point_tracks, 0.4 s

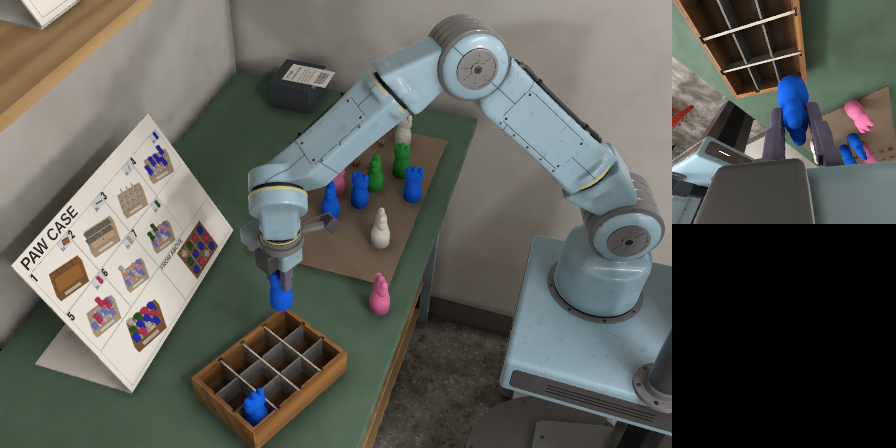R -85 95 1207, 0 73 69, -72 -47 50, 23. Base. Camera 1866, 1 -73 -68
0: (279.3, 227.9, 1.125)
1: (292.0, 287.8, 1.196)
2: (274.0, 274.3, 1.218)
base: (0.000, 0.000, 0.000)

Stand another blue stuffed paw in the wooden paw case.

0: (281.8, 250.3, 1.153)
1: (292.4, 306.3, 1.227)
2: (276.9, 294.0, 1.246)
